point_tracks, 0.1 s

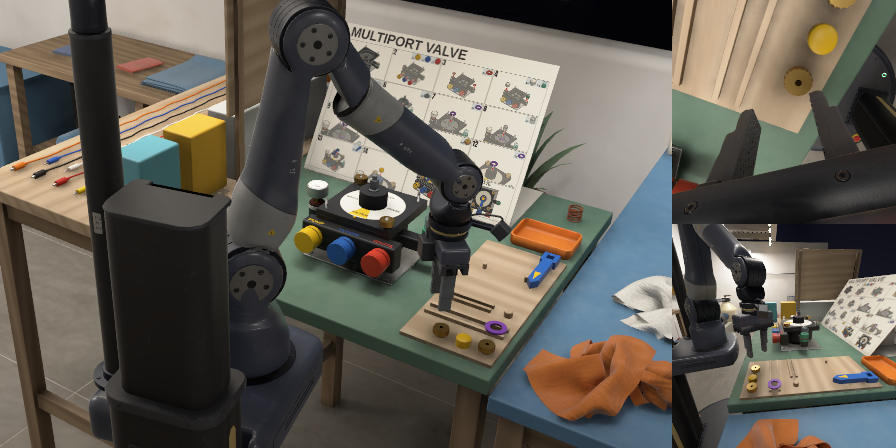R 177 120 1449, -4 87 49, 14 49 -86, 43. Base. Camera 870, 4 -88 -48
0: (447.4, 232.3, 1.391)
1: (435.2, 283.8, 1.476)
2: (444.5, 304.6, 1.422)
base: (0.000, 0.000, 0.000)

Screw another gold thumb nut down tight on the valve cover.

0: (450.7, 238.6, 1.384)
1: (437.6, 290.6, 1.468)
2: (449.3, 311.3, 1.414)
